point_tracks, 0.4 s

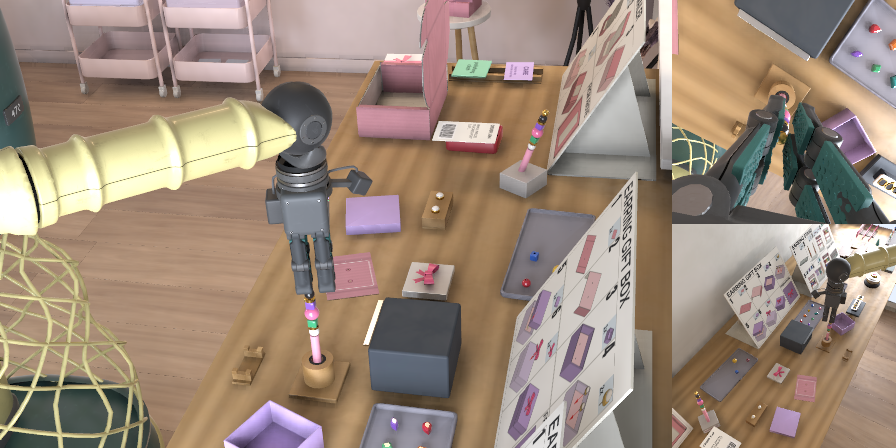R -28 68 1305, 9 84 54, 1 54 -84, 11. Camera 945, -8 -84 -54
0: (304.3, 196.8, 1.241)
1: (313.8, 268.1, 1.318)
2: (313.7, 281.9, 1.292)

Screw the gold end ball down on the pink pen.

0: (304.0, 198.8, 1.238)
1: (317.7, 270.9, 1.313)
2: (308.6, 283.3, 1.291)
